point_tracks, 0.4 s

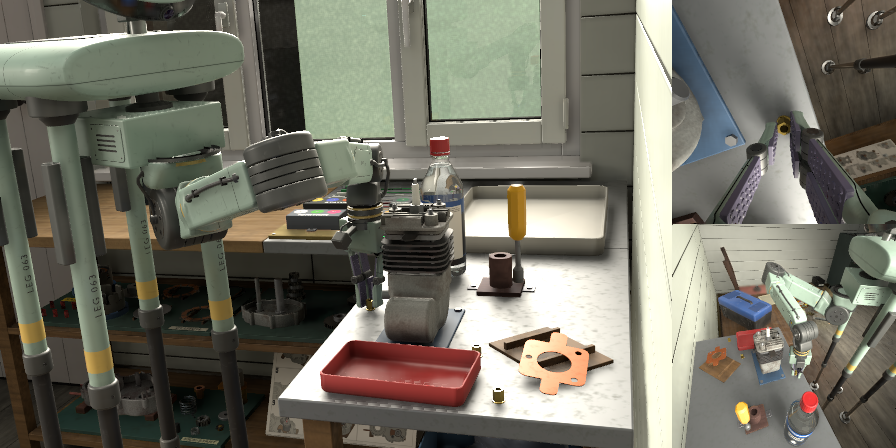R 65 131 1470, 8 96 26, -76 -11 64, 13. Base. Camera 536, -8 -96 -26
0: (365.8, 231.7, 1.439)
1: (378.0, 296.6, 1.459)
2: (363.4, 293.6, 1.481)
base: (0.000, 0.000, 0.000)

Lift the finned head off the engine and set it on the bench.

0: (365.8, 231.6, 1.439)
1: (389.1, 298.8, 1.444)
2: (352.9, 291.4, 1.496)
